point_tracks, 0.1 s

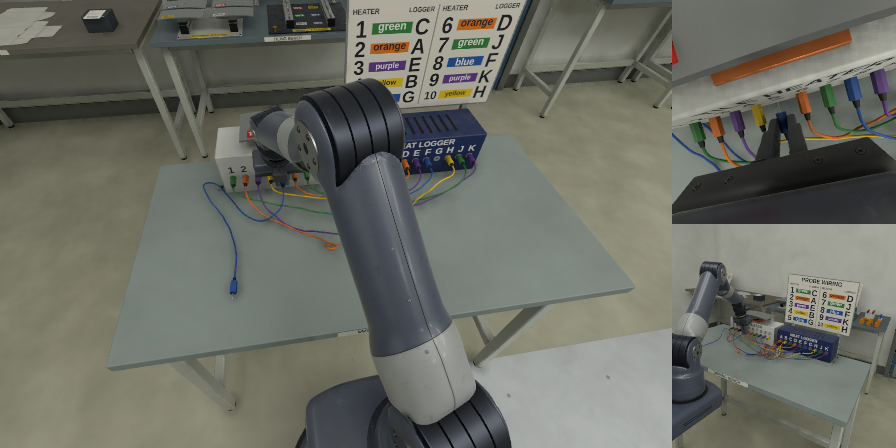R -139 -113 850, -6 33 94, 99 -12 11, 13. Base. Head -9 50. Camera 648, 1 -64 -77
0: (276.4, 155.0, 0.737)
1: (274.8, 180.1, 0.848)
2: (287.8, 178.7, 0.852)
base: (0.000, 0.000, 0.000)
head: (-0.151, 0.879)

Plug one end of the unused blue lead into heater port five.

0: (277.1, 154.4, 0.739)
1: (277.8, 179.5, 0.851)
2: (285.6, 178.7, 0.853)
